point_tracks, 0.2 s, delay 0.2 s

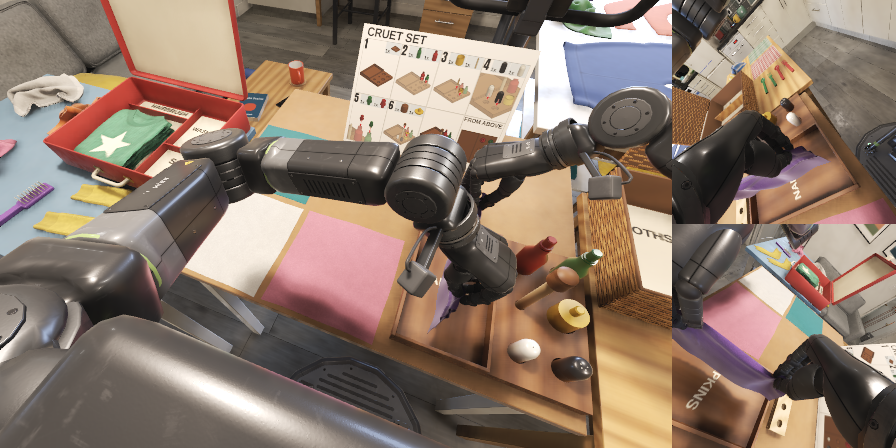R 255 -39 528, 1 55 83, -93 -30 21, 0, tips 15 38 125, 22 49 125, 4 48 126, -13 47 122, -27 49 109. L 189 103 436, 2 55 83, -93 -30 22, 0, tips 14 -43 123, 22 -54 126, 4 -54 124, -13 -48 122, -28 -51 109. Base. Head 20 54. Camera 607, -2 -55 -84
0: (507.5, 151.5, 0.428)
1: (481.2, 203.1, 0.526)
2: (469.8, 200.0, 0.530)
3: (0.015, 0.038, 0.125)
4: (0.022, 0.049, 0.125)
5: (0.004, 0.048, 0.126)
6: (-0.013, 0.047, 0.122)
7: (-0.027, 0.049, 0.109)
10: (496.4, 255.4, 0.336)
11: (454.0, 289.7, 0.438)
12: (467.7, 294.3, 0.434)
13: (0.014, -0.043, 0.123)
14: (0.022, -0.054, 0.126)
15: (0.004, -0.054, 0.124)
16: (-0.013, -0.048, 0.122)
17: (-0.028, -0.051, 0.109)
base: (0.000, 0.000, 0.000)
head: (0.351, 0.948)

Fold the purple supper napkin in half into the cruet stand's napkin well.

0: (512.1, 152.6, 0.427)
1: (484.9, 204.1, 0.525)
2: (473.4, 200.9, 0.529)
3: (0.017, 0.062, 0.116)
4: (0.020, 0.036, 0.120)
5: (0.005, 0.041, 0.123)
6: (-0.013, 0.048, 0.122)
10: (502.0, 257.4, 0.335)
11: (458.3, 291.3, 0.437)
12: (472.0, 295.9, 0.433)
13: (0.017, -0.058, 0.117)
14: (0.020, -0.043, 0.121)
15: (0.004, -0.049, 0.122)
16: (-0.013, -0.048, 0.121)
head: (0.348, 0.948)
